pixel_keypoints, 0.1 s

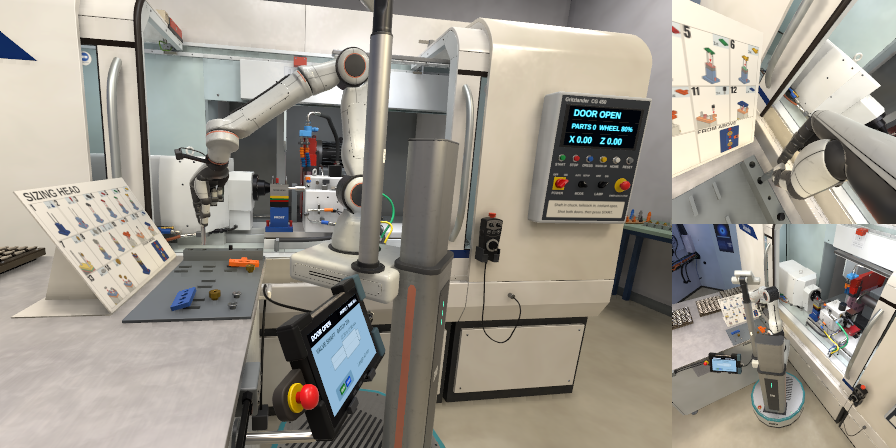R -428 -15 1047, -5 98 19, -62 -18 77, 0, tips 22 52 177, 23 82 178, 9 64 89, -14 61 79, -31 59 72. Base. Camera 1273, 4 -98 -20

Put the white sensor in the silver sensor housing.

R366429499t501509497i501491497m500500500r500500500l501500501 B500500500
